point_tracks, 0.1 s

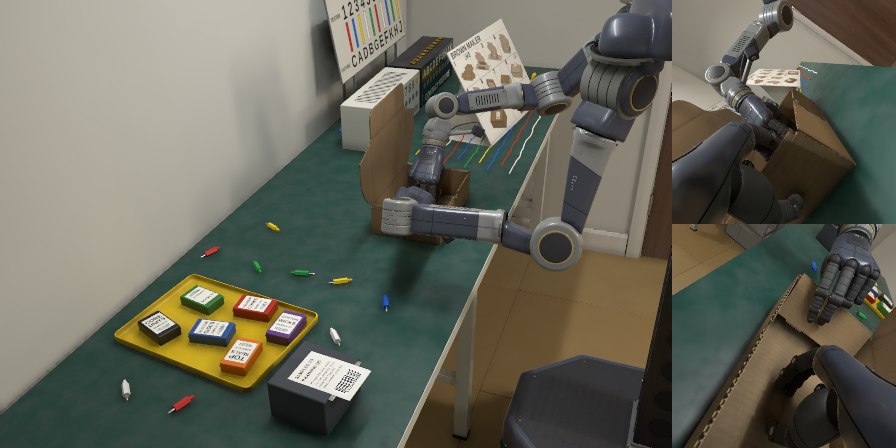R 241 -52 1755, 9 83 55, -44 53 -72, 32, tips 15 23 124, 24 71 125, 7 70 125, -10 40 66, -21 39 60. L 180 -5 1619, -4 45 89, -46 79 -42, 35, tips 15 -23 123, 24 -74 125, 7 -71 124, -10 -40 63, -21 -39 57. Base. Camera 858, -5 -87 -50
0: (431.1, 159.6, 1.689)
1: (435.3, 196.7, 1.774)
2: (428.1, 207.4, 1.736)
3: (0.015, 0.023, 0.124)
4: (0.024, 0.071, 0.125)
5: (0.007, 0.070, 0.125)
6: (-0.010, 0.040, 0.066)
7: (-0.021, 0.039, 0.060)
10: (421.4, 195.7, 1.512)
11: (408.4, 230.3, 1.608)
12: (418.2, 211.6, 1.631)
13: (0.015, -0.023, 0.123)
14: (0.024, -0.074, 0.125)
15: (0.007, -0.071, 0.124)
16: (-0.010, -0.040, 0.063)
17: (-0.021, -0.039, 0.057)
base: (0.000, 0.000, 0.000)

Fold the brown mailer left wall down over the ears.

0: (431.3, 163.3, 1.693)
1: (436.1, 199.1, 1.781)
2: (428.6, 210.9, 1.741)
4: (0.025, 0.077, 0.127)
5: (0.007, 0.070, 0.126)
10: (419.1, 199.5, 1.512)
11: (408.4, 230.2, 1.612)
12: (415.2, 217.1, 1.627)
13: (0.015, -0.027, 0.123)
14: (0.023, -0.066, 0.124)
15: (0.007, -0.068, 0.124)
